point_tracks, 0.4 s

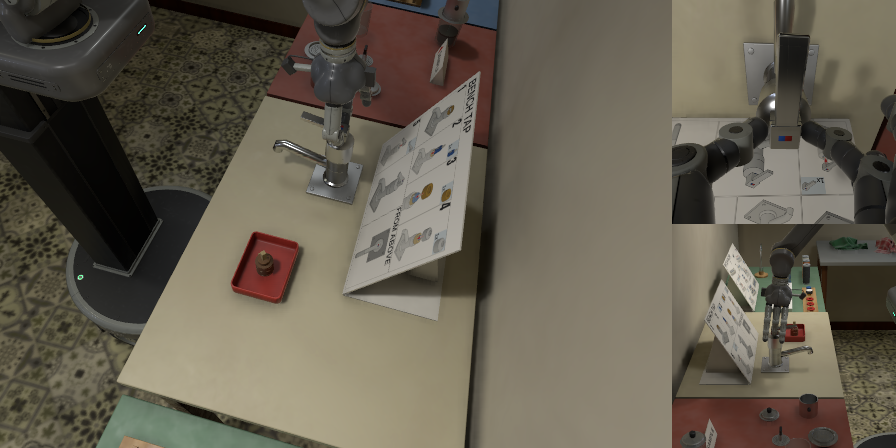R 10 -193 860, 4 53 85, 27 -82 50, 29, tips 0 -27 175, 30 95 176, 0 26 177, -30 95 176. Camera 786, 8 -54 -84
0: (338.3, 78.6, 0.758)
1: (336.8, 135.9, 0.848)
2: (343.3, 118.5, 0.873)
3: (0.000, -0.027, 0.175)
4: (0.030, 0.095, 0.176)
5: (0.000, 0.026, 0.177)
6: (-0.030, 0.095, 0.176)

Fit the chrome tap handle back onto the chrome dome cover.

0: (338.9, 71.1, 0.745)
1: (335.3, 135.4, 0.828)
2: (345.7, 107.7, 0.867)
3: (0.000, -0.042, 0.176)
4: (0.030, 0.123, 0.159)
5: (0.000, 0.040, 0.178)
6: (-0.030, 0.122, 0.159)
